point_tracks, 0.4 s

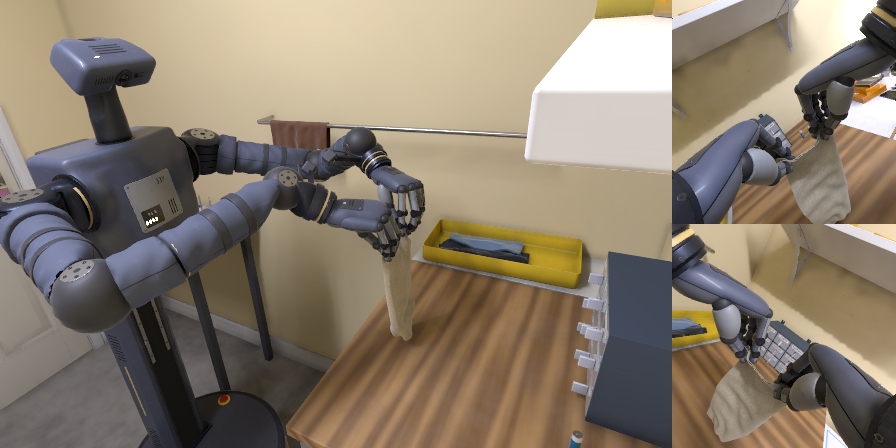R 95 43 740, 46 75 48, 88 -33 -34, 0, tips 15 38 125, 21 50 126, 3 47 125, -13 47 122, -28 49 110. L 133 10 799, 18 98 5, -56 6 83, 0, tips 14 -42 124, 23 -52 126, 5 -51 126, -12 -47 122, -27 -49 109. Base. Camera 768, -8 -89 -44
0: (358.1, 195.5, 0.683)
1: (381.4, 247.6, 0.743)
2: (391.4, 244.3, 0.737)
3: (0.015, 0.038, 0.125)
4: (0.021, 0.050, 0.126)
5: (0.003, 0.047, 0.125)
6: (-0.013, 0.047, 0.122)
7: (-0.028, 0.049, 0.110)
10: (391.5, 168.6, 0.794)
11: (398.2, 228.2, 0.808)
12: (405.2, 227.7, 0.791)
13: (0.014, -0.042, 0.124)
14: (0.023, -0.052, 0.126)
15: (0.005, -0.051, 0.126)
16: (-0.012, -0.047, 0.122)
17: (-0.027, -0.049, 0.109)
base: (0.000, 0.000, 0.000)

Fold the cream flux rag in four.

0: (358.1, 195.8, 0.683)
1: (381.2, 247.9, 0.744)
2: (391.5, 244.5, 0.736)
3: (0.019, 0.070, 0.110)
4: (0.019, 0.032, 0.118)
5: (0.005, 0.039, 0.121)
6: (-0.013, 0.048, 0.122)
7: (-0.028, 0.050, 0.110)
10: (391.6, 168.7, 0.794)
11: (398.3, 228.3, 0.808)
12: (405.2, 227.8, 0.791)
13: (0.019, -0.071, 0.110)
14: (0.019, -0.032, 0.117)
15: (0.005, -0.042, 0.121)
